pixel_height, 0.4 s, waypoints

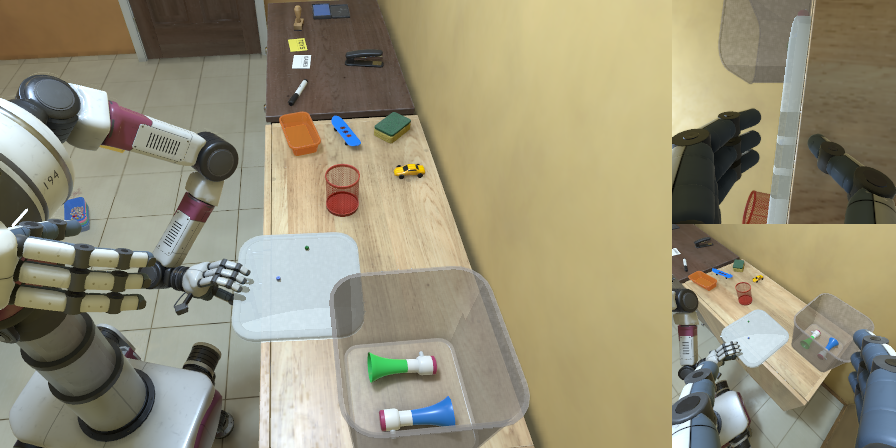R -256 388 313, 59 61 54, 76 -17 -63, 126, tips 0 -75 145, 23 74 147, 0 74 147, -23 74 147. L -219 893 613, 95 -14 -28, 14 99 -4, 46, tips 0 33 145, 23 -31 147, 0 -31 146, -23 -32 146. Camera 903, -1 74 67, 100 1 0

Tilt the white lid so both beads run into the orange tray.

R096252516 L242288010496501485483t500490499i500508500m500509500r500510500
